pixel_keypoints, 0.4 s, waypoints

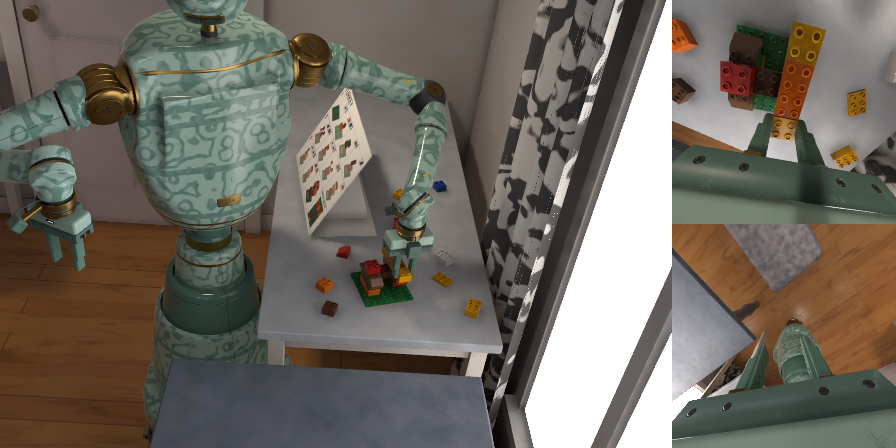R -522 68 1442, -7 80 60, -91 -30 29, 45. L 166 117 1834, -8 79 60, 96 -11 27, 30. Base. Camera 1265, 7 -80 -60

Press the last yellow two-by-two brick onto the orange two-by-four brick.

R224476500 L572514502573569501558572502 B500500500
